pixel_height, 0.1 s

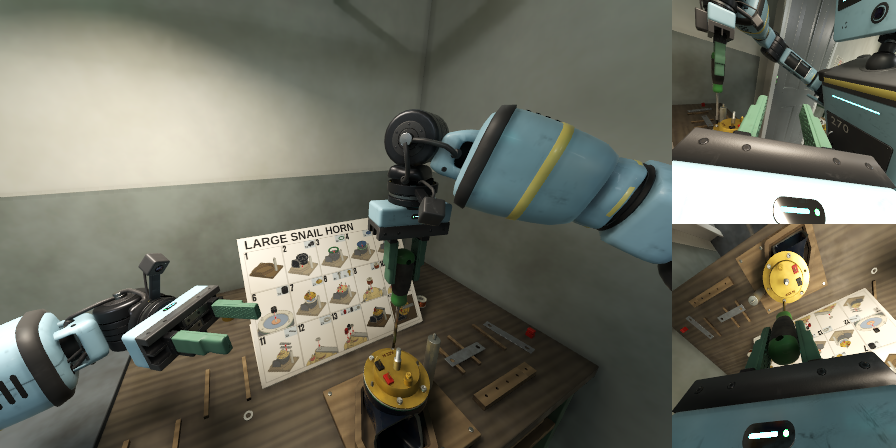R 109 211 341, 0 100 0, -98 0 -21, 32. L -124 222 236, 93 -20 -30, -30 0 -95, 46. Base. Camera 470, 0 34 94, 100 0 0

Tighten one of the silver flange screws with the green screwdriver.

R400277251500502501468 L236325248 B500500500
